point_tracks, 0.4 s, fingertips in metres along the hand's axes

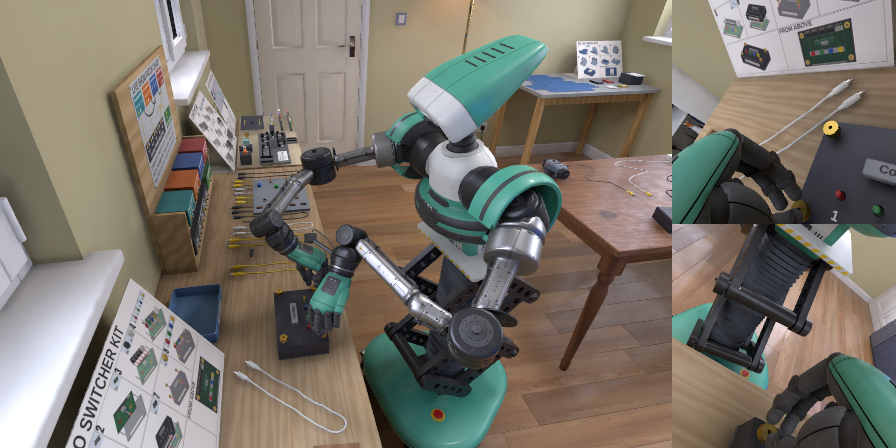R -62 153 1092, 0 85 53, 100 -4 6, 5, tips 15 37 124, 24 57 125, 6 56 125, -10 40 66, -21 39 59. L -31 238 959, -2 84 54, 49 -46 74, 4, tips 15 -37 125, 24 -56 125, 6 -56 125, -10 -40 66, -21 -39 60. Base. Camera 805, 1 -84 -54
0: (310.3, 243.4, 1.028)
1: (307.1, 280.4, 1.092)
2: (316.3, 280.0, 1.093)
3 thumb: (0.015, 0.037, 0.124)
4 index: (0.024, 0.057, 0.125)
5 middle: (0.006, 0.056, 0.125)
6 ring: (-0.010, 0.040, 0.066)
7 little: (-0.021, 0.039, 0.059)
10: (321.6, 285.7, 0.894)
11: (324.2, 321.2, 0.968)
12: (318.9, 327.9, 0.950)
13 thumb: (0.015, -0.037, 0.125)
14 index: (0.024, -0.056, 0.125)
15 middle: (0.006, -0.056, 0.125)
16 ring: (-0.010, -0.040, 0.066)
17 little: (-0.021, -0.039, 0.060)
base: (0.000, 0.000, 0.000)

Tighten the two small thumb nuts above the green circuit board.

0: (310.4, 245.9, 1.032)
1: (307.0, 282.2, 1.097)
2: (316.0, 282.3, 1.097)
4 index: (0.024, 0.056, 0.125)
6 ring: (-0.010, 0.040, 0.067)
10: (322.0, 288.1, 0.899)
11: (324.9, 323.4, 0.972)
12: (319.0, 329.8, 0.955)
14 index: (0.023, -0.056, 0.126)
16 ring: (-0.010, -0.040, 0.067)
